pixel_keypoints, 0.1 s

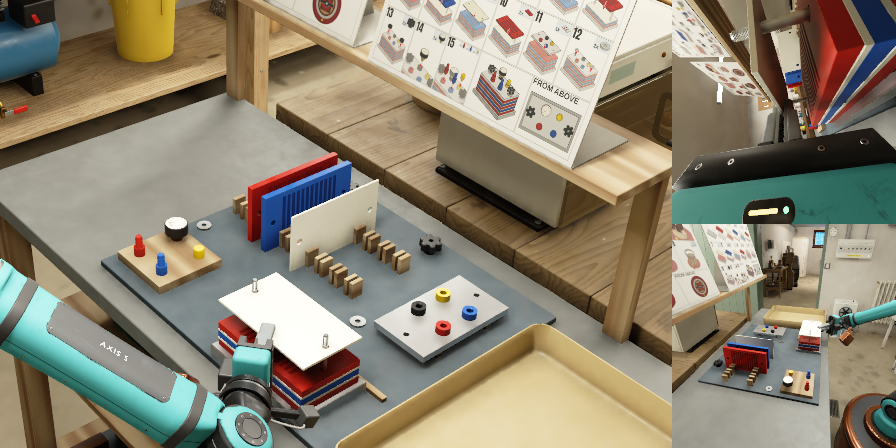R -98 157 1590, 15 -55 82, -6 82 56, 3. Base. Camera 1146, 5 -82 -56

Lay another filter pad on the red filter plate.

R413759504431666505430680503 B500500500
